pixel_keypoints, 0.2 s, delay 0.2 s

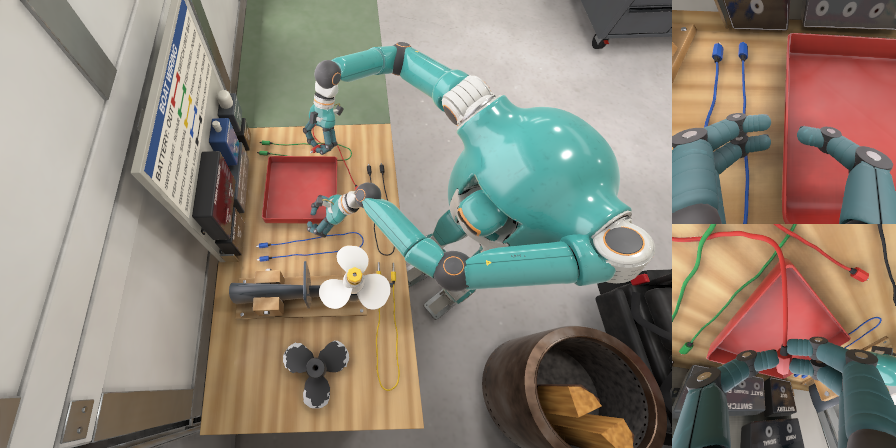R -58 -235 1133, -15 74 66, 73 53 -43, 7, tips 0 -13 129, 12 10 130, -12 12 131. L -78 -13 1129, -71 27 66, 2 -92 40, 25, tips 0 22 129, 12 -21 130, -12 -21 130. Base. Camera 1063, -1 -40 -92

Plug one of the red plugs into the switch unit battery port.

R472369488464413494466419497t500518487i500486491m500481489 L504464409476474419476499415t500500500i500500500m500500500
